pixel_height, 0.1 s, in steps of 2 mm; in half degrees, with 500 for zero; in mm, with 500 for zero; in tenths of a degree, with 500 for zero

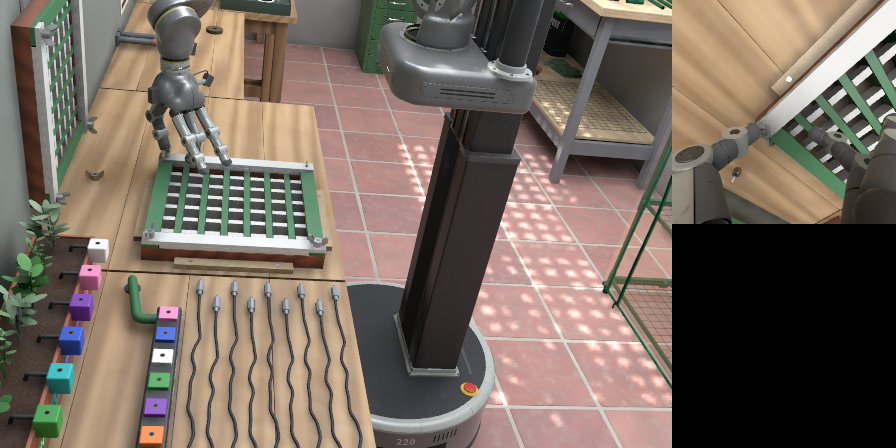R -246 749 1398, 4 100 -4, 76 -5 -65, 63, tips 0 -43 170, 30 125 157, 0 43 173, -30 123 159. Base. Camera 1600, 7 54 84, 99 -13 0

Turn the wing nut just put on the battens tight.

R188151425500498500502t500499500i500500500m500500500r500502498 B500500500
